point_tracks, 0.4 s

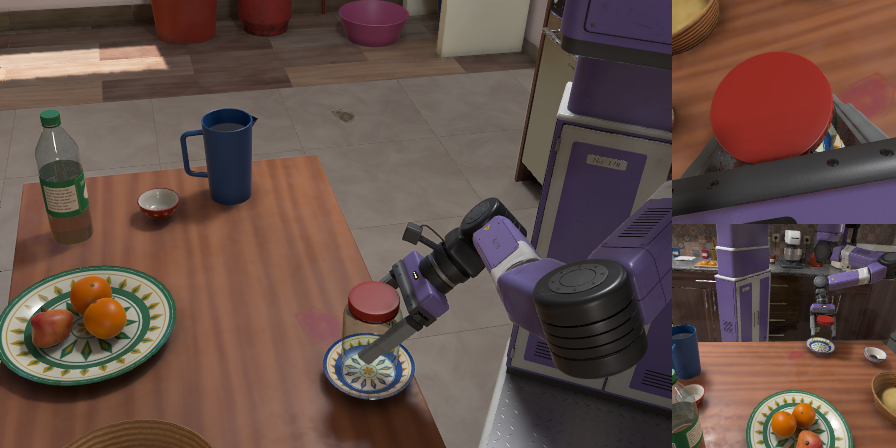R 41 170 1263, -73 62 29, -16 -58 80, 89. Camera 964, 3 -82 -58
0: (419.5, 286.0, 1.227)
1: (368.1, 356.0, 1.219)
2: (354.9, 308.3, 1.307)

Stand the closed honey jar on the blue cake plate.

0: (418.6, 294.0, 1.237)
1: (367.0, 361.2, 1.232)
2: (355.1, 317.7, 1.312)
